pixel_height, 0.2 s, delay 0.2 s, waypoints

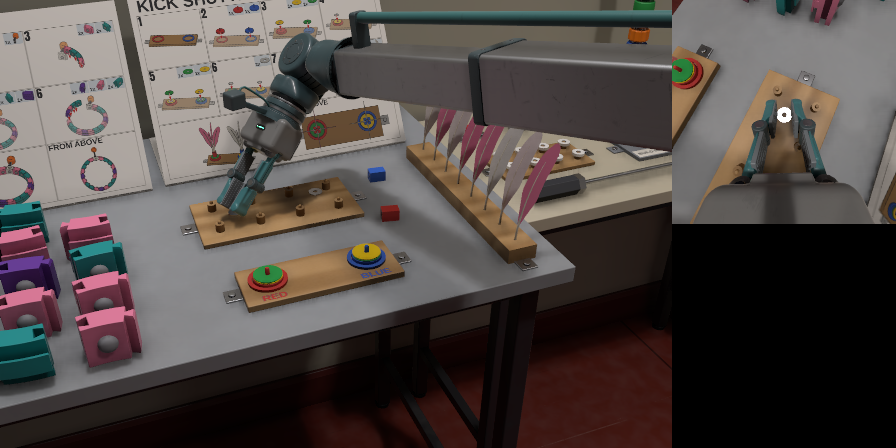R -161 548 944, -50 70 -51, -71 0 70, 18. Base. Camera 585, -1 53 85, 100 3 0

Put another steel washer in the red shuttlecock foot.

R253222061501499499498 B500500500
